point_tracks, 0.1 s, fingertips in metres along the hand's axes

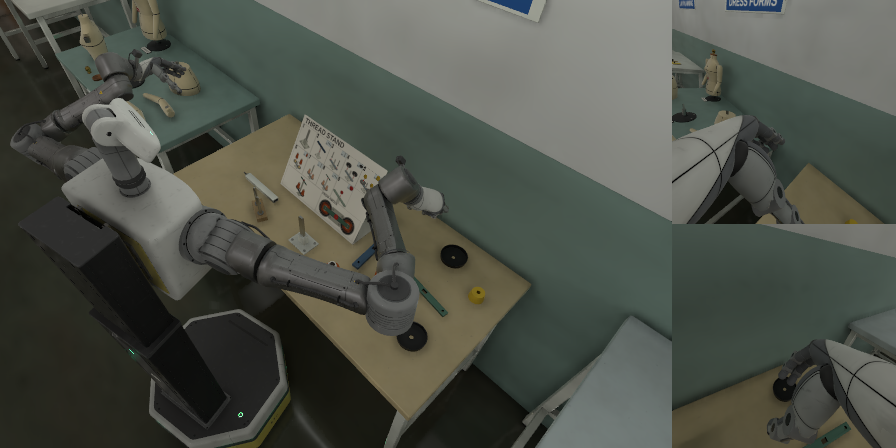R 264 -52 1259, -3 25 97, 99 13 -1, 57, tips 13 14 134, 26 87 136, 6 87 135, -11 43 72. L -549 -511 1467, 76 31 58, 17 76 -63, 104, tips 9 10 133, 25 -112 135, 7 -113 135, -11 -113 131. Base. Camera 1192, 0 -64 -77
0: (432.1, 193.3, 1.143)
1: (409.5, 204.2, 1.260)
2: (434.8, 207.5, 1.259)
3 thumb: (0.013, 0.014, 0.134)
4 index: (0.026, 0.087, 0.136)
5 middle: (0.006, 0.087, 0.135)
6 ring: (-0.011, 0.043, 0.072)
10: (144.7, 60.0, 1.398)
11: (178.2, 88.0, 1.428)
12: (180.6, 69.0, 1.506)
13 thumb: (0.009, 0.010, 0.133)
14 index: (0.025, -0.112, 0.135)
15 middle: (0.007, -0.113, 0.135)
16 ring: (-0.011, -0.113, 0.131)
base: (0.000, 0.000, 0.000)

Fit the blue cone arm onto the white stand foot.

0: (432.0, 193.1, 1.144)
1: (409.4, 204.1, 1.260)
2: (434.8, 207.4, 1.260)
3 thumb: (0.012, 0.014, 0.134)
4 index: (0.026, 0.088, 0.136)
6 ring: (-0.011, 0.044, 0.071)
10: (144.8, 60.0, 1.399)
11: (178.2, 87.9, 1.429)
12: (180.7, 69.1, 1.507)
base: (0.006, 0.060, -0.043)
